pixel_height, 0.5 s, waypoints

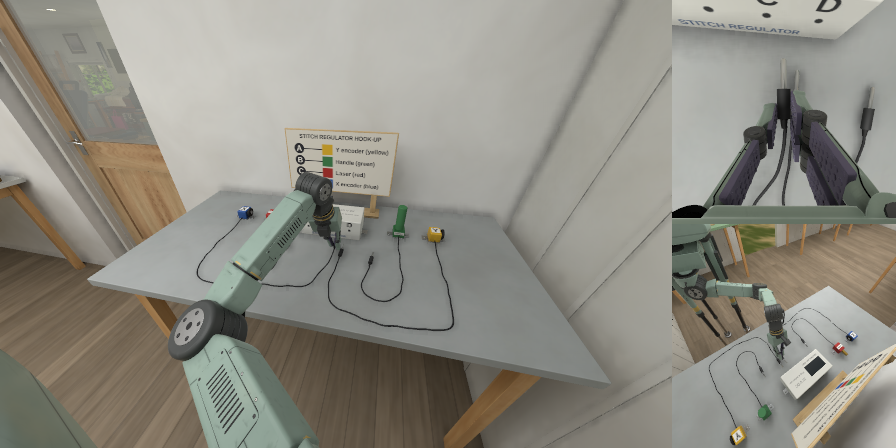R -6 458 585, 19 93 32, 97 -14 -18, 13. Base. Camera 518, 0 55 83, 100 0 0

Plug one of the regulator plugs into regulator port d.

R344238059500502500488 B500500500
